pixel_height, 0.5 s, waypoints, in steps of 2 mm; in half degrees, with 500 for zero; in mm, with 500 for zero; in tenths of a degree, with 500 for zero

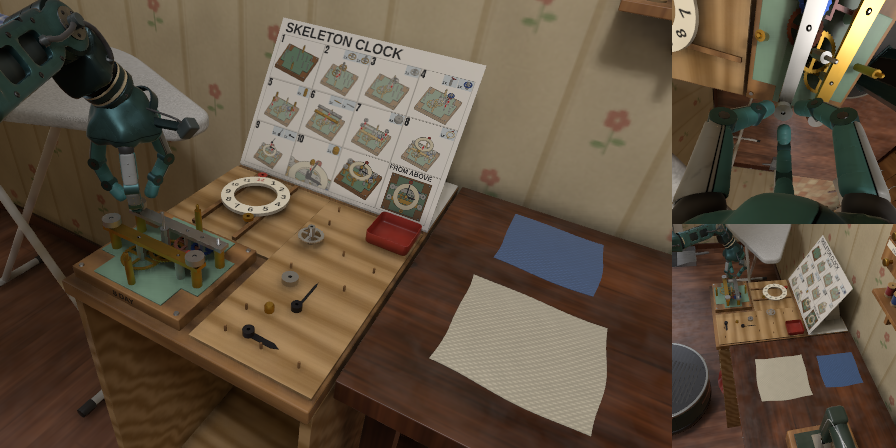R -253 413 615, 0 100 -1, -67 -1 -74, 28, tips 0 -22 153, 19 11 152, -20 12 153. Base. Camera 1263, 5 58 81, 100 -9 0

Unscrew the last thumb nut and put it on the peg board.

R135192425500629499501t500499500i501500500m499501500 B500500500
